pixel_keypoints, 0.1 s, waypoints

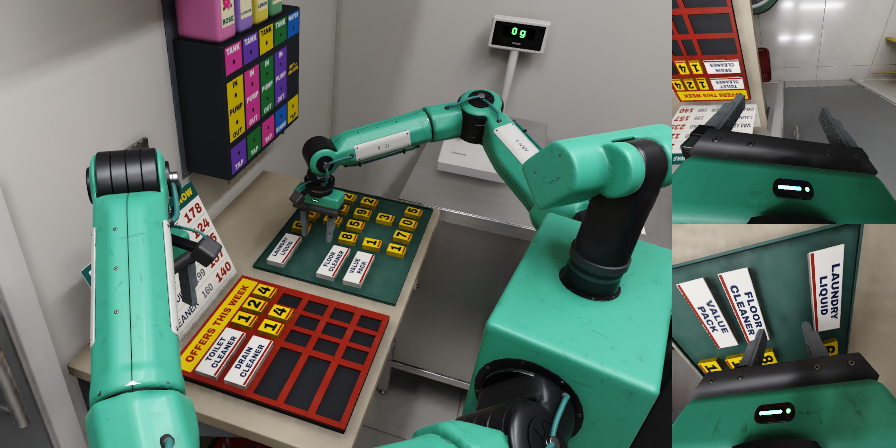R -45 23 1339, -6 83 56, -94 -24 26, 53. L -235 127 723, -5 83 56, -52 45 -72, 110. Camera 1730, 5 -83 -56

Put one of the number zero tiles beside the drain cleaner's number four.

R491425551502491550476481548 L307533500280690500355603500
